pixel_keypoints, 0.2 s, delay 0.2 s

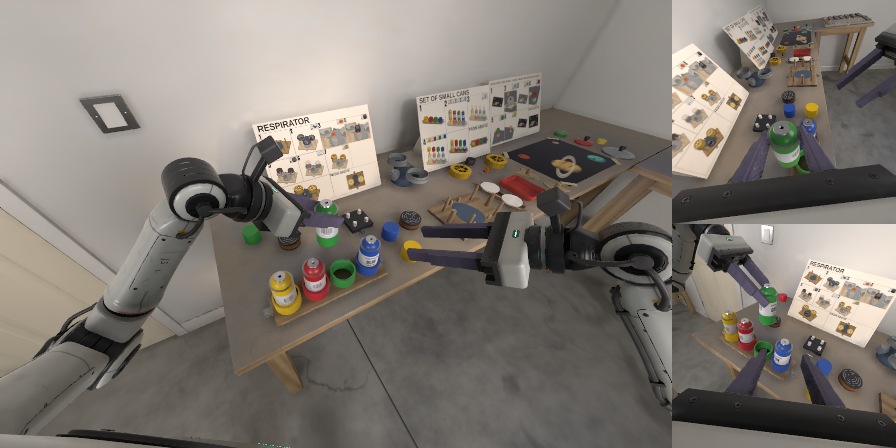R 172 38 450, -68 2 73, 59 -57 57, 63. L -18 -21 482, 60 8 79, 64 54 -54, 51. Base. Head 6 45. Camera 533, 0 -71 -71

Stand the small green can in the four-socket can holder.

R655531500 L468518554516537537501512528
